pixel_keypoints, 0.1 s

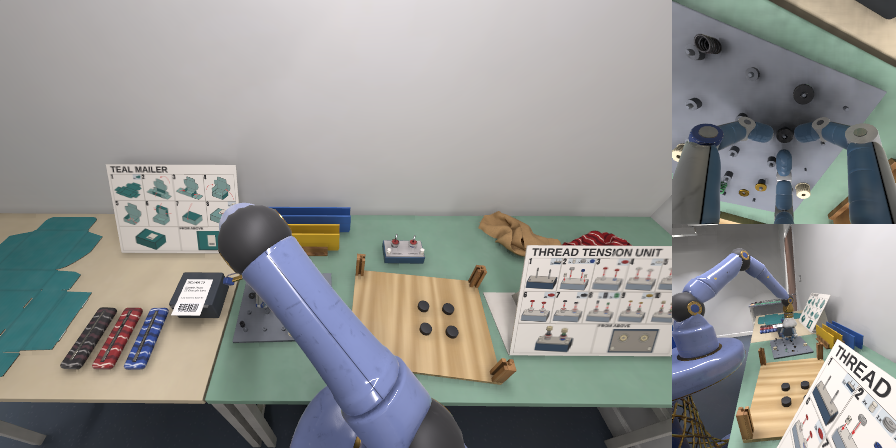R -199 211 884, 2 72 69, 14 -68 72, 27, tips 0 -22 133, 18 11 133, -19 11 133. Base. Camera 788, 0 -72 -69

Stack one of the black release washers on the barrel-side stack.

R425569504431617501436594508i500501500m500499500
